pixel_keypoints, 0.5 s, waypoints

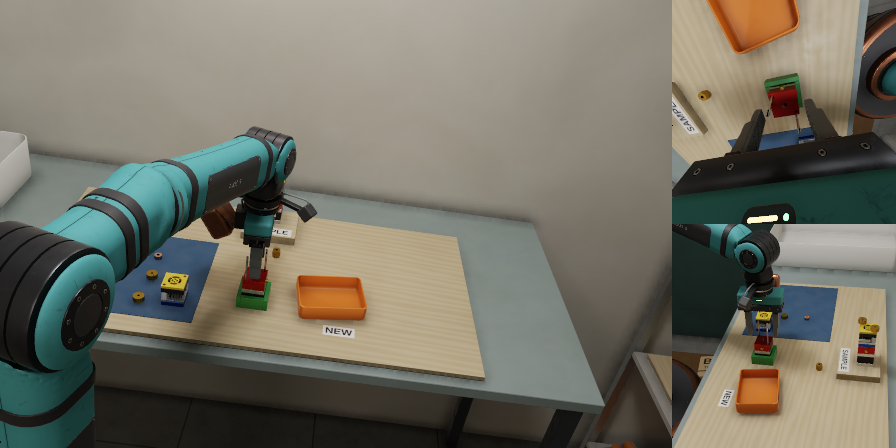R -148 70 1220, -14 83 54, -2 54 -84, 56. Camera 1652, 13 -84 -53

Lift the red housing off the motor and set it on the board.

R423497517422559515415595516
